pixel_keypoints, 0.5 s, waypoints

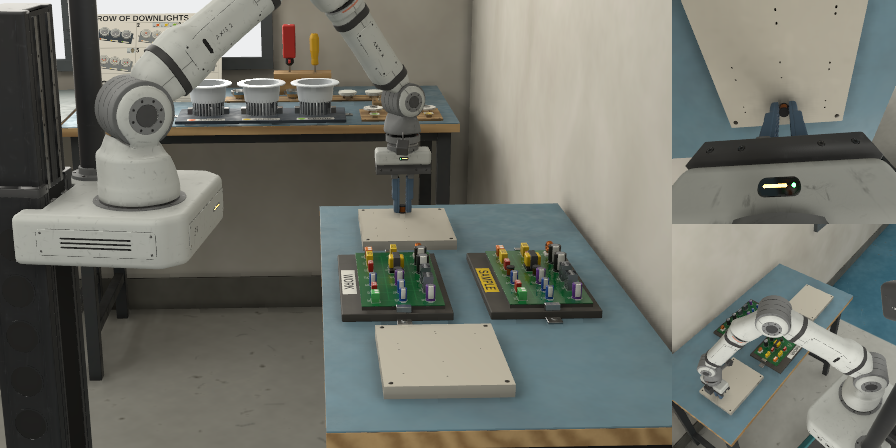R 137 -37 2313, 1 96 29, -100 2 -2, 13. Base. Camera 680, -1 -96 -29

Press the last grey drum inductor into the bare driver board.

R565374497570458497560458498 B500500500
